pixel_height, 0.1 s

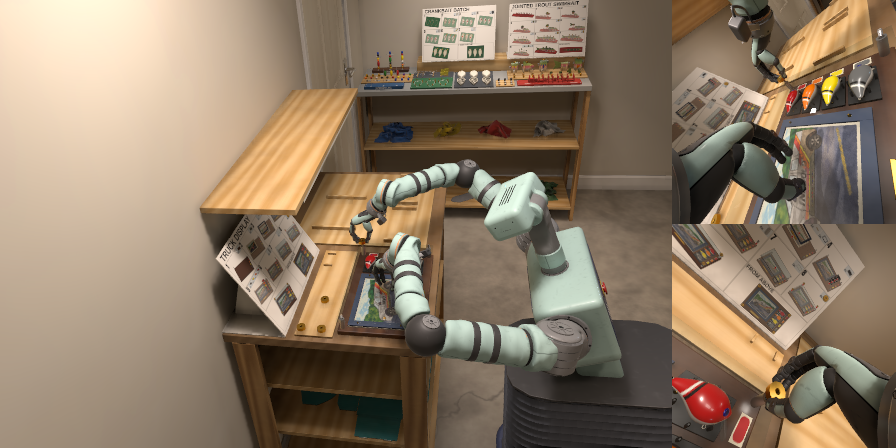R -16 1008 1517, 1 100 0, -93 1 38, 17, tips 13 24 104, 21 53 106, 6 53 105. L 46 1014 1284, 0 100 0, 62 0 -79, 30, tips 13 -18 104, 20 -60 105, 5 -60 105. Base. Camera 1085, -5 53 85, 100 10 0

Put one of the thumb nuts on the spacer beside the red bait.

R361239073500500500485t503518494i497489497m500494498 L386283071500500500501t500500500i500500500m500500500 B500500500
